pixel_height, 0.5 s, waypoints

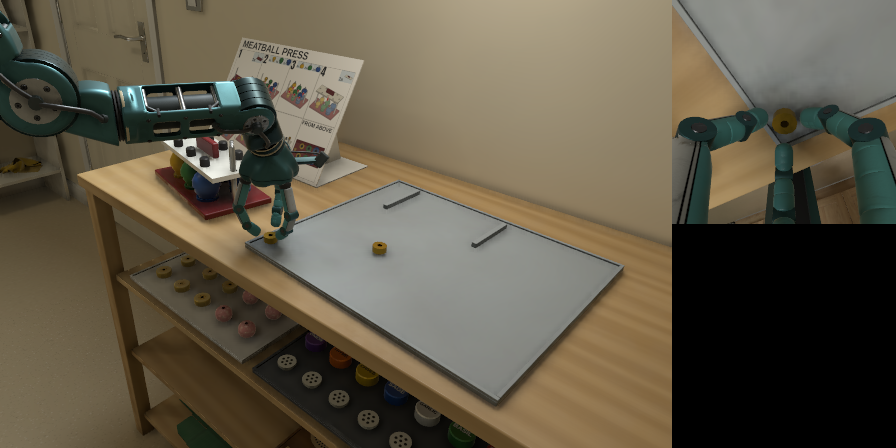R -101 428 791, 0 100 0, -24 -1 -97, 35, tips 0 -26 152, 22 13 152, -22 13 152. Base. Camera 468, 2 47 88, 100 -3 0

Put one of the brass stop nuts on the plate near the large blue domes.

R270233024500500500499t500501500i499499500m500500500 B500500500
